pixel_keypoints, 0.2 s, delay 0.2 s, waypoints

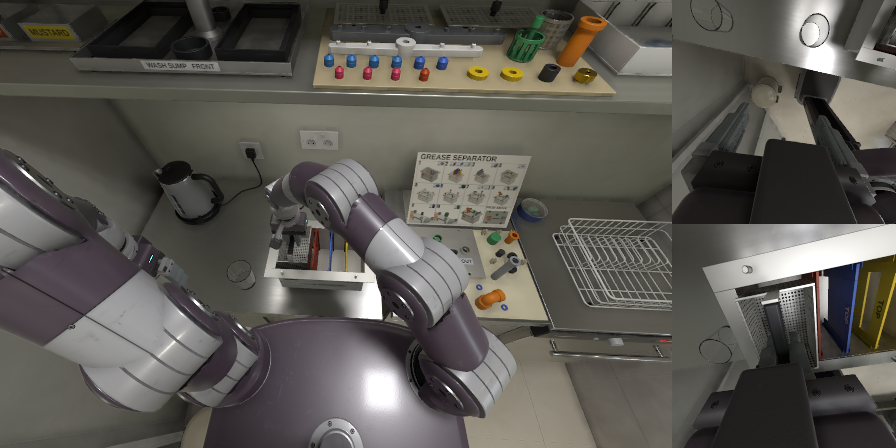R -130 52 809, 0 55 83, 100 4 -3, 18. L -390 122 574, 0 55 83, 100 2 -2, 94. Base. Camera 903, 0 -55 -83

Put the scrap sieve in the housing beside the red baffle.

R456517601458544589463545590 L286544499348582499297580498 B500499500
